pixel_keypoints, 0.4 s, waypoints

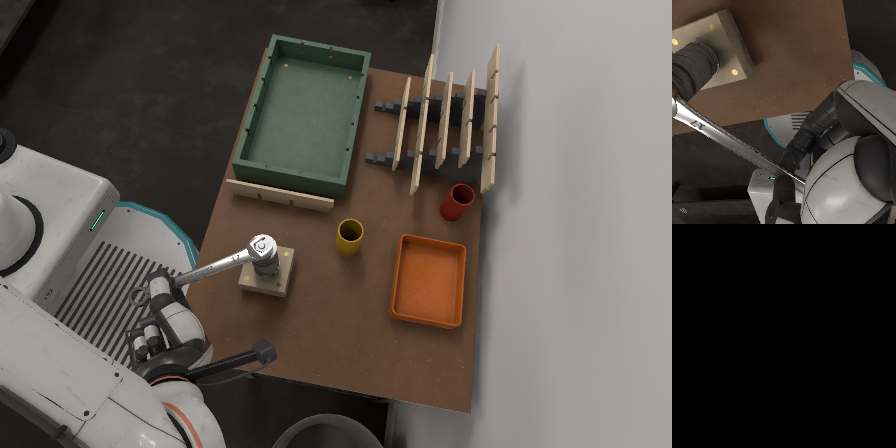R -251 79 647, -44 -77 47, -3 54 84, 0, tips 24 55 154, 27 74 157, 9 63 89, -15 60 80, -31 59 72. Camera 772, 7 -39 -92

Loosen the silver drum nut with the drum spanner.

R352686501327572501331581501t503521487i505477485m500500501r500500500l501500500
